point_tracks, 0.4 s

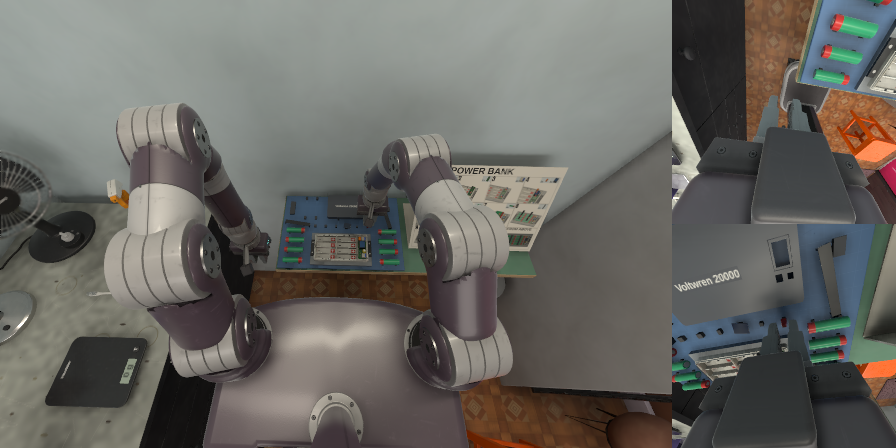R 115 -11 921, 0 50 86, 100 4 -2, 15. L -231 102 798, 0 50 87, 100 2 -1, 19. Base. Camera 1727, 0 -50 -86
0: (372.2, 200.1, 0.817)
1: (362.8, 219.8, 0.921)
2: (372.9, 220.2, 0.920)
10: (247.7, 239.0, 0.694)
11: (265.4, 256.9, 0.798)
12: (252.7, 256.6, 0.799)
base: (0.000, 0.000, 0.000)

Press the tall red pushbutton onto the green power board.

0: (371.9, 201.4, 0.823)
1: (362.7, 220.8, 0.927)
2: (372.7, 221.2, 0.926)
10: (247.6, 239.1, 0.694)
11: (265.4, 256.9, 0.798)
12: (252.7, 256.6, 0.798)
